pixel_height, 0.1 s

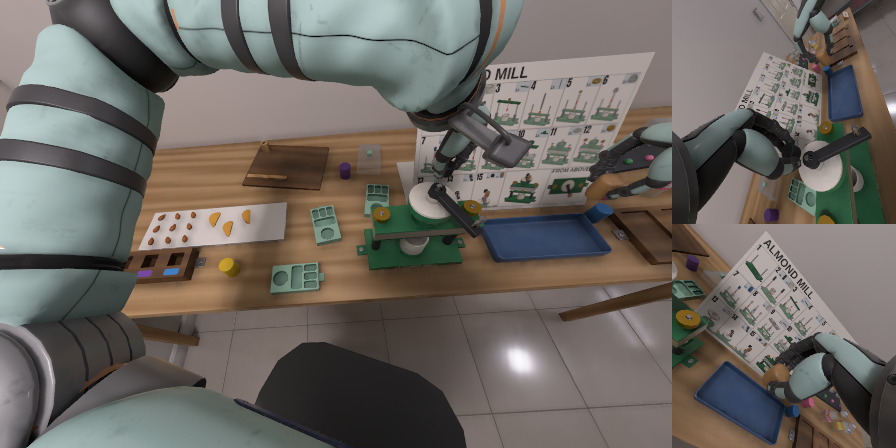R 369 254 219, 0 100 3, 4 -3 100, 17, tips 13 25 104, 20 55 105, 5 55 105. L 141 226 239, 3 100 3, -74 4 -67, 15, tips 13 -25 104, 20 -53 105, 5 -53 105. Base. Head 17 46. Camera 470, -5 84 55, 100 6 0

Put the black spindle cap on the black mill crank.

R609183216500500500485t501510497i499493498m500496498 L446165244500500500485t501492498i499505499m500504498
